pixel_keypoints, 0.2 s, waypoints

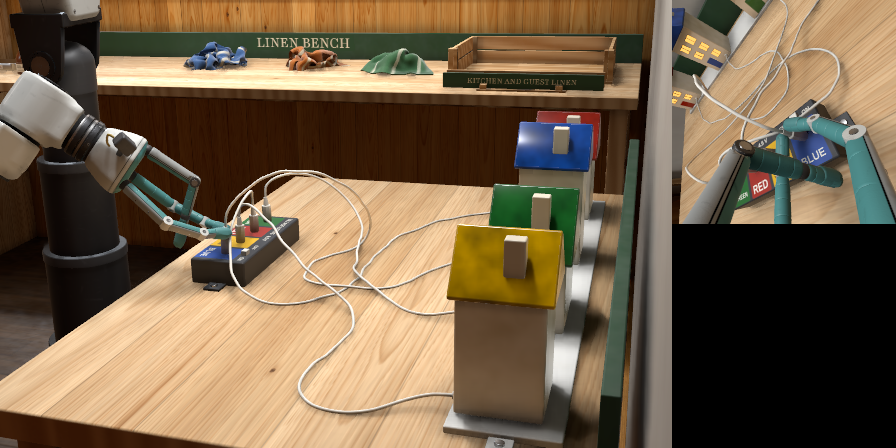R -153 5 1237, 82 54 21, -58 80 19, 34, tips 0 53 154, 8 1 200, -9 3 199. Base. Camera 446, -3 -95 -30

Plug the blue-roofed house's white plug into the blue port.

R314432500400479500376530500t500500500i503501499m496501499 B500500500
